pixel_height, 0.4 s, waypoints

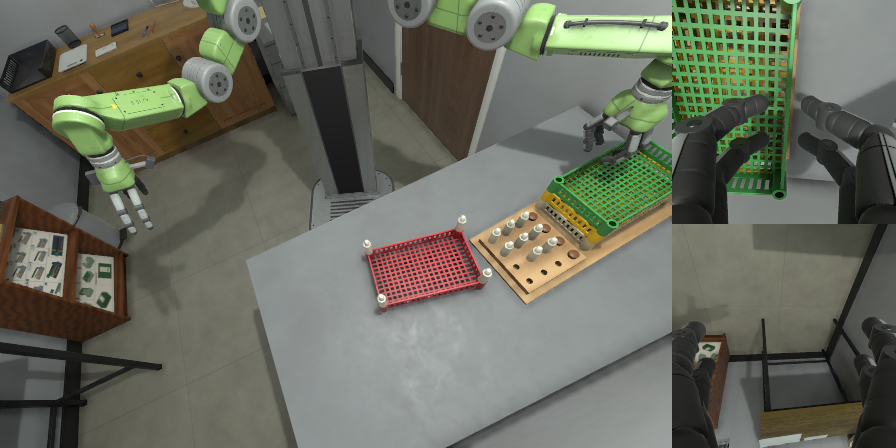R -631 574 429, -17 96 -24, 49 -13 -86, 126, tips 18 -74 147, 18 74 147, -18 74 147, -18 -74 147. L 513 639 501, -2 100 -1, -48 0 88, 27, tips 18 21 146, 18 -21 147, -18 -21 146, -18 21 146. Base. Camera 807, -16 86 49, 98 18 0

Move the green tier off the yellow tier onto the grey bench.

R138208233500500500500i500500500m500500500 L605146160501503498501t500501500i500500500m500499500r500501500 B500500500
